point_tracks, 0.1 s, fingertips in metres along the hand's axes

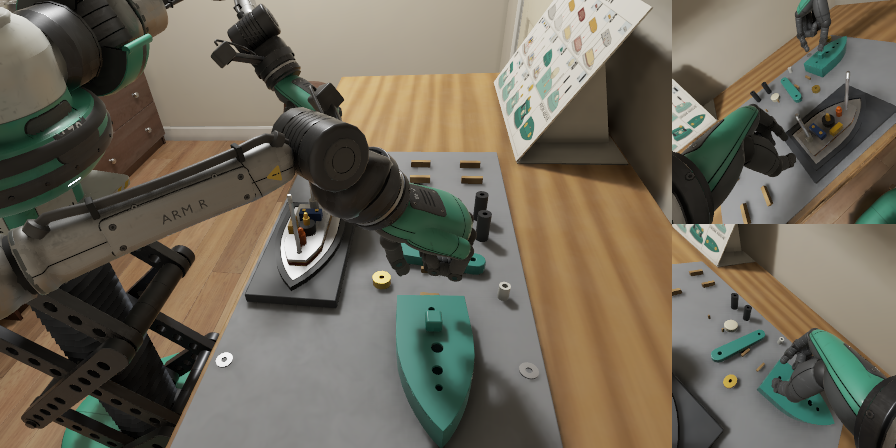R 96 43 495, 5 65 76, 99 -15 7, 14, tips 15 26 124, 15 68 125, 7 43 74, -10 40 66, -22 40 59. L -36 -93 703, 1 91 42, -90 -18 40, 12, tips 15 -28 125, 15 -66 126, 7 -44 71, -9 -41 64, -21 -39 59. Base. Camera 442, -9 -80 -60
0: (433.9, 184.5, 0.404)
1: (405.6, 263.9, 0.494)
2: (435.5, 259.1, 0.496)
3 thumb: (0.015, 0.026, 0.124)
4 index: (0.015, 0.068, 0.125)
5 middle: (0.007, 0.043, 0.074)
6 ring: (-0.010, 0.040, 0.066)
7 little: (-0.022, 0.040, 0.059)
10: (309.9, 86.3, 0.652)
11: (303.4, 163.3, 0.710)
12: (321.3, 165.9, 0.697)
13 thumb: (0.015, -0.028, 0.125)
14 index: (0.015, -0.066, 0.126)
15 middle: (0.007, -0.044, 0.071)
16 ring: (-0.009, -0.041, 0.064)
17 little: (-0.021, -0.039, 0.059)
base: (0.000, 0.000, 0.000)

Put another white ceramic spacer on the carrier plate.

0: (484.5, 189.0, 0.414)
1: (451.0, 259.8, 0.510)
2: (481.5, 257.6, 0.508)
6 ring: (-0.010, 0.040, 0.065)
7 little: (-0.021, 0.040, 0.059)
10: (310.7, 78.0, 0.663)
11: (305.3, 152.4, 0.729)
12: (321.1, 156.1, 0.713)
15 middle: (0.007, -0.044, 0.073)
16 ring: (-0.009, -0.041, 0.065)
